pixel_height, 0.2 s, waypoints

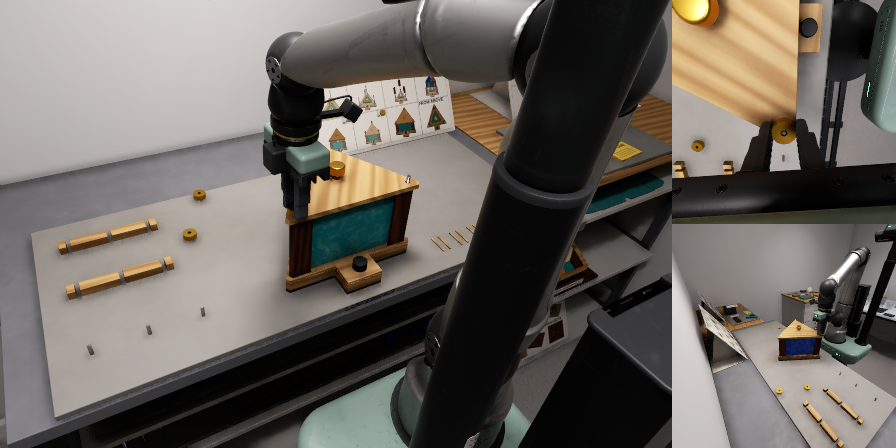R -35 471 619, 0 100 0, 55 0 -83, 23. Base. Camera 660, 4 63 77, 100 -6 0

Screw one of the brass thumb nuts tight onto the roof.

R294204189500557500494 B500500500
